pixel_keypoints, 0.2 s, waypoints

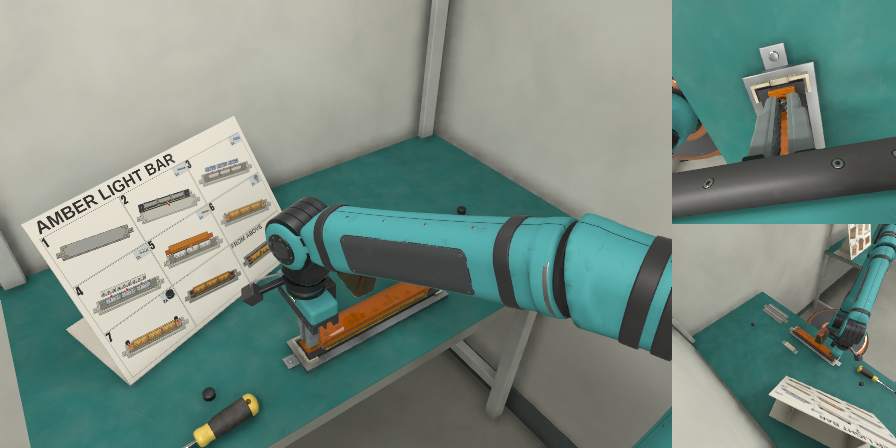R -44 188 868, 1 78 63, -55 -52 66, 8. Camera 732, -1 -78 -63

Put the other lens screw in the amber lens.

R469593502476674505469662499
